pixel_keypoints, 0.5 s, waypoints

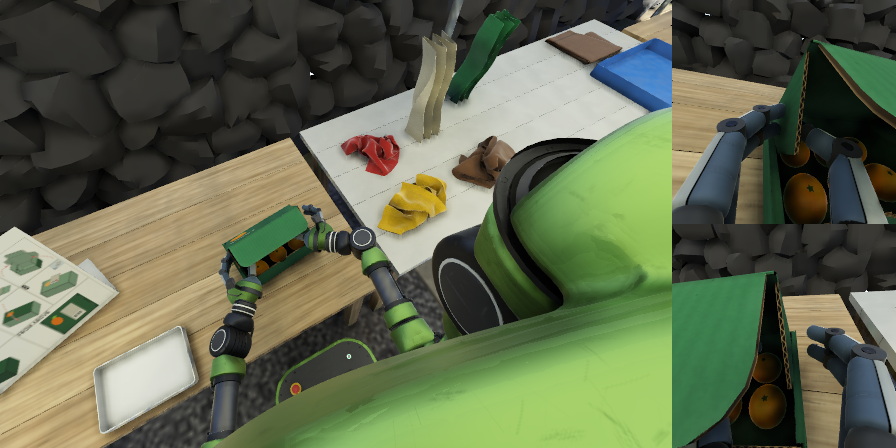R -119 -22 867, -63 -52 58, 77 -55 34, 50, tips 0 -34 145, 12 33 147, -12 33 147. L -296 97 802, -46 -73 51, 88 -45 14, 0, tips 0 8 141, 12 -6 147, -12 -10 145. Base. Head -29 60. Camera 1669, 0 -50 -87

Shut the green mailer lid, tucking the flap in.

R495540387462527424485508434t500500500i500500500m500500499 L409602502403545503393552502t500488494i500521489m500501500 B500500500
